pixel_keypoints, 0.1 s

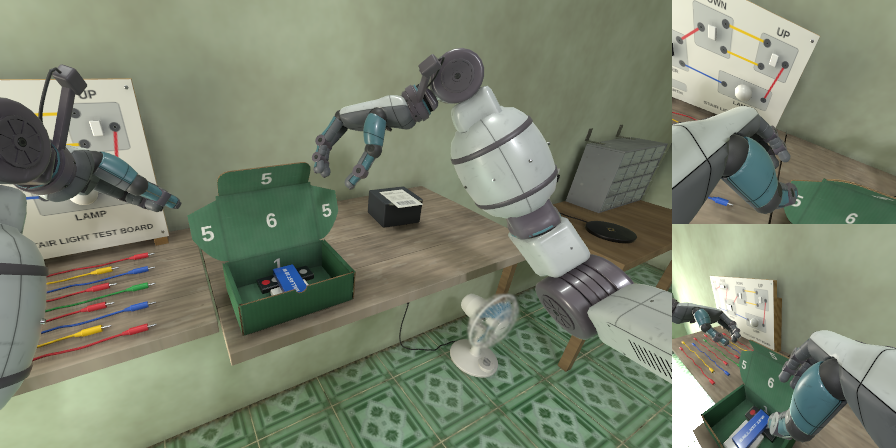R 2 -97 604, -44 89 9, -76 -42 49, 49, tips 22 23 153, 30 93 155, 5 92 154. L -297 -44 555, 57 34 75, 75 17 -64, 34, tips 21 -31 153, 30 -85 155, 6 -85 154. Base. Camera 1250, 2 -89 -46

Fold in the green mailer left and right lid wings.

R543336540519424529498407541t500500500i500500500m500500500 L244410500333463497318457503t500500500i500499501m500500500 B500500500
